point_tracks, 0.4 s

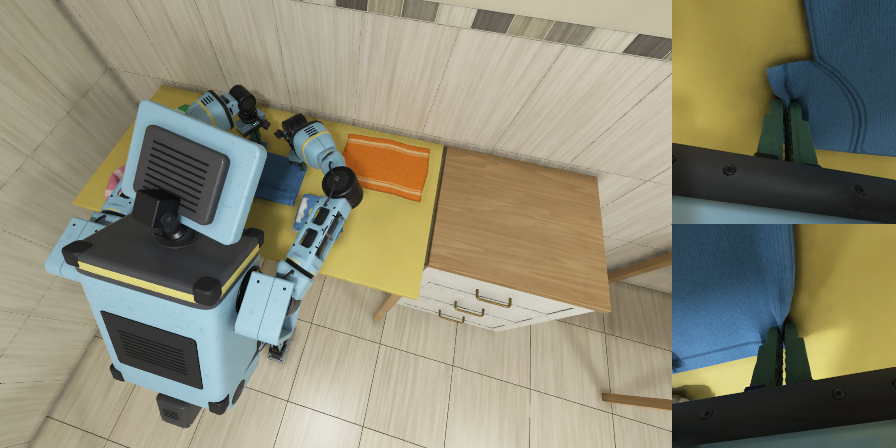R -128 -228 1163, 1 42 91, 27 -88 40, 5. L -320 -341 1217, 1 44 90, -73 62 -29, 4. Base. Camera 1787, -1 -43 -90
0: (298.2, 144.0, 1.054)
1: (301.0, 167.0, 1.158)
2: (303.0, 161.9, 1.168)
10: (248.5, 117.1, 1.109)
11: (254.0, 140.9, 1.214)
12: (258.8, 137.7, 1.221)
base: (0.000, 0.000, 0.000)

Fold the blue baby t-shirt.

0: (296.0, 145.2, 1.033)
1: (300.3, 165.7, 1.143)
2: (301.9, 161.3, 1.149)
10: (243.1, 114.9, 1.065)
11: (250.6, 138.1, 1.174)
12: (255.0, 133.6, 1.181)
